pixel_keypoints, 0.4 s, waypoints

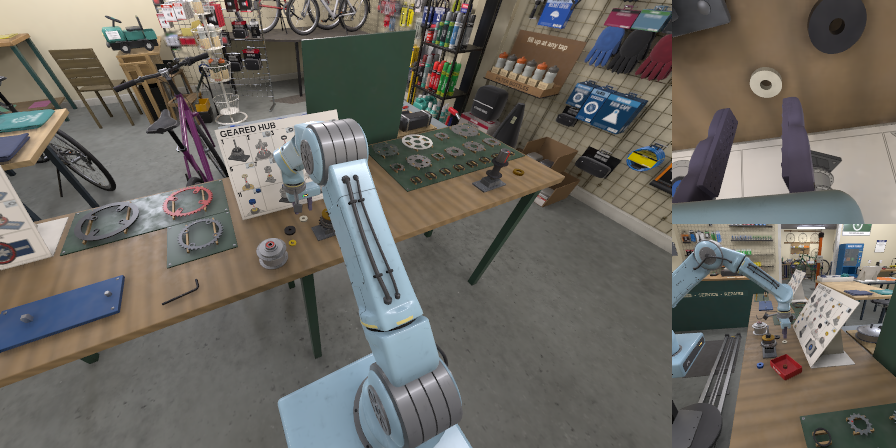R -128 -47 877, 0 71 70, -91 29 -29, 37. Camera 640, 0 -71 -71

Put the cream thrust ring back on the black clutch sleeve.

R459448533470486530454493531
